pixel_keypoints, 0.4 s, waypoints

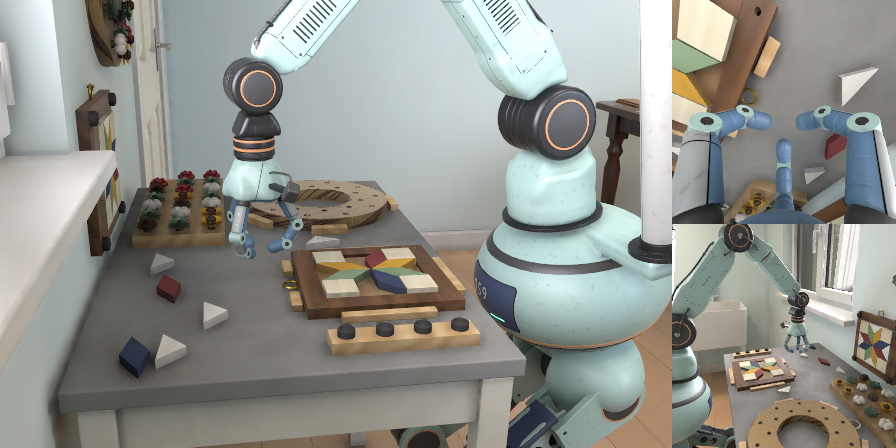R -119 44 1042, -1 95 32, -99 5 -16, 30, tips 0 -23 132, 20 12 132, -20 11 132. Base. Camera 443, 1 -95 -32

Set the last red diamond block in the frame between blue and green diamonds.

R391426501416538504372544497t500492500i508504500m492505500
